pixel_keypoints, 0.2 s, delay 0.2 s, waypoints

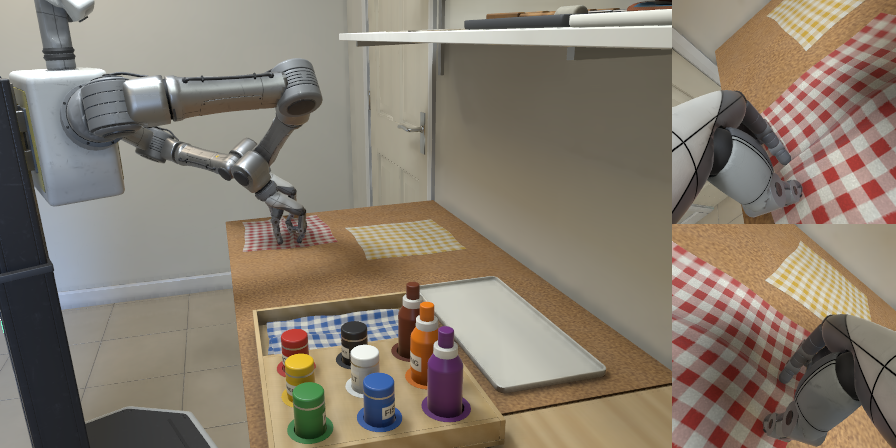R -129 42 1635, -1 95 31, 99 -4 16, 23, tips 14 22 135, 17 76 135, 7 47 80, -11 43 71. L -167 -19 1824, -1 95 30, -99 4 -16, 10, tips 15 -31 134, 17 -68 135, 7 -47 77, -11 -44 69. Base. Camera 568, -4 -95 -32

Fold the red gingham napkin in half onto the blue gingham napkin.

R453460500447522500459521499t500503500i499498500m500500501r500500500 L446436501439492500452490501t499505500i498484502m500500502r500500502 B500500501
